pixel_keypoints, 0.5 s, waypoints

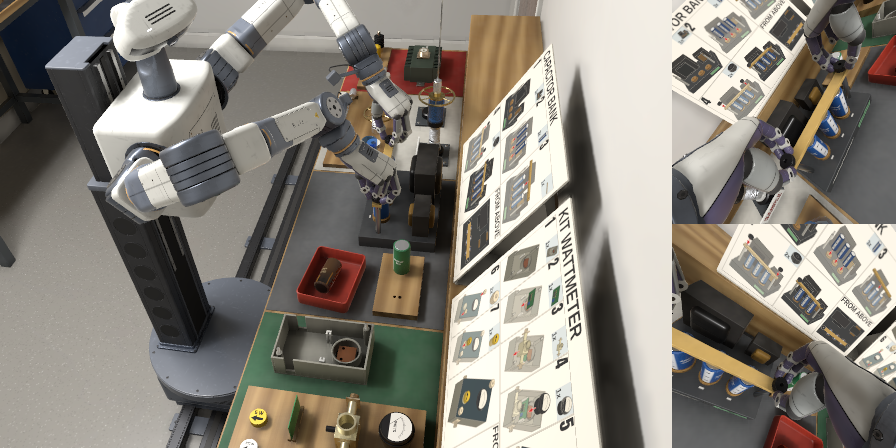R 87 -61 1269, 6 71 70, 96 16 -25, 16, tips 13 30 124, 24 61 125, 6 61 125, -10 42 56, -22 41 51. L 125 -202 1410, 6 71 70, -74 -43 51, 16, tips 15 -30 124, 24 -61 126, 6 -62 124, -10 -43 56, -22 -42 51. Base. Camera 986, -7 -72 -69

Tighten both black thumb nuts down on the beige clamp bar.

R539387500539450502542460497t505516495i498491497m500494498r500500500l500500500 L552305499553367498552374501t502481494i498507497m500506498r500499500l500500500 B500500500
